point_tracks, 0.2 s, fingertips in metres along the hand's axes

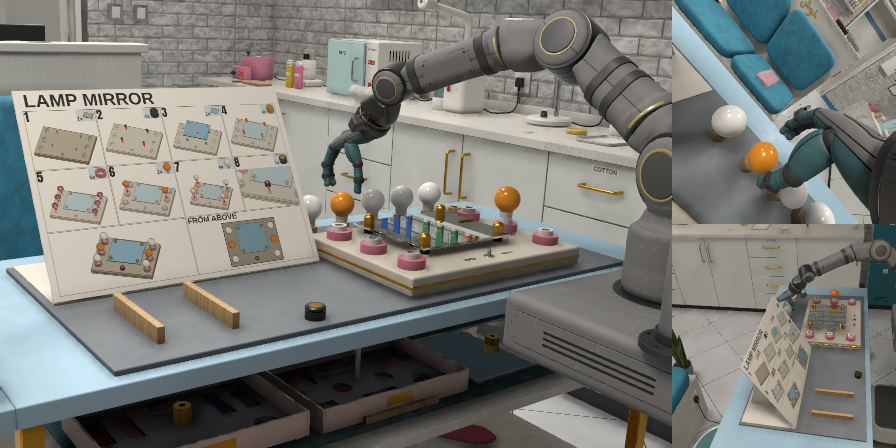R 13 -72 1521, -4 97 24, -65 -21 73, 61, tips 12 2 104, 20 76 105, 5 77 105. Base. Camera 1234, 4 -97 -24
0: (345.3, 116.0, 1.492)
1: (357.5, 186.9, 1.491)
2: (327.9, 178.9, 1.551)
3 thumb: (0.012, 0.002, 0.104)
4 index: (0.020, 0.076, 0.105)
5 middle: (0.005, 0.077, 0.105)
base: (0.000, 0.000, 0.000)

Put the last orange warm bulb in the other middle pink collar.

0: (344.8, 132.7, 1.499)
1: (354.8, 202.8, 1.501)
2: (328.8, 195.3, 1.553)
3 thumb: (0.012, 0.008, 0.104)
4 index: (0.020, 0.070, 0.105)
5 middle: (0.005, 0.072, 0.105)
